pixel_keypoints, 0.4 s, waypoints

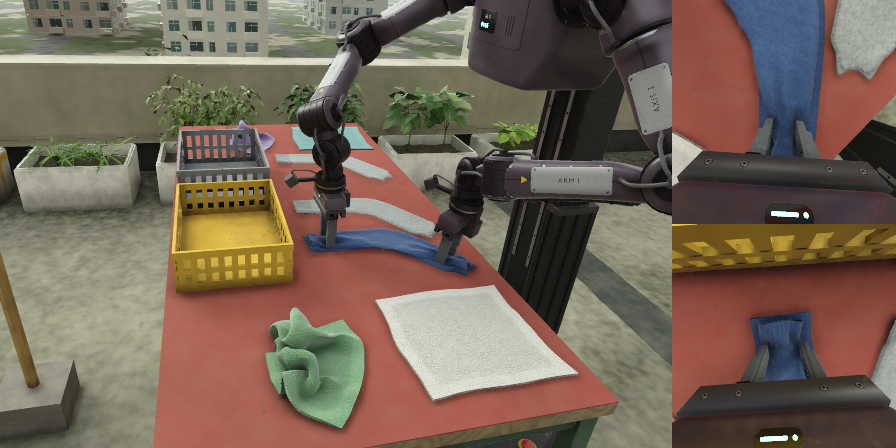R -20 28 1176, -5 88 47, -27 -46 84, 44. L 246 68 1127, -18 81 56, 67 -31 67, 31. Base. Camera 1391, 5 -88 -47

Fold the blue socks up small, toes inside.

R493446500495528494486504506 L625478500617535509599554491 B500499500
